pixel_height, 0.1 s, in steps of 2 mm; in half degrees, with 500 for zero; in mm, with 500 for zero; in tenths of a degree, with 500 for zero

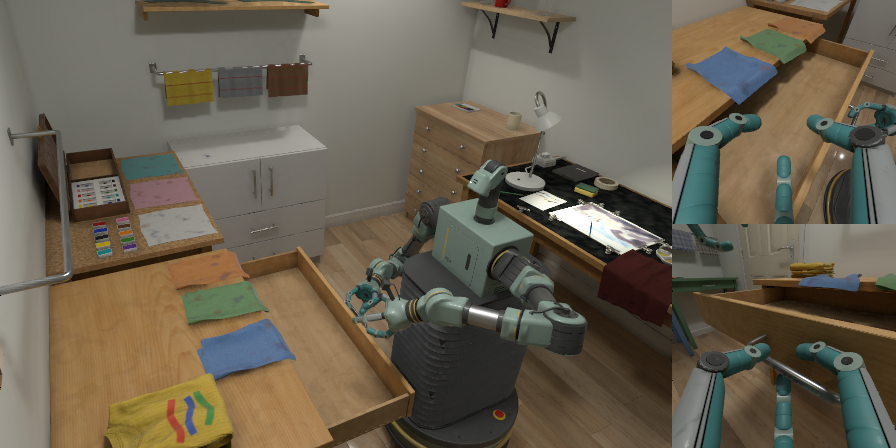R 118 1095 1290, -41 9 -91, -76 51 40, 36, tips 0 -26 146, 21 12 146, -23 13 146. L 123 912 1046, -74 55 39, 17 -42 89, 59, tips 0 38 146, 33 -19 146, -32 -19 146. Base. Camera 1822, 2 50 86, 100 -4 0

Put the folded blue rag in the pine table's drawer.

R356311364500500500501t500500500i502501500m501500500 L364318455500500500500t500500500i500500500m500500500 B500500500
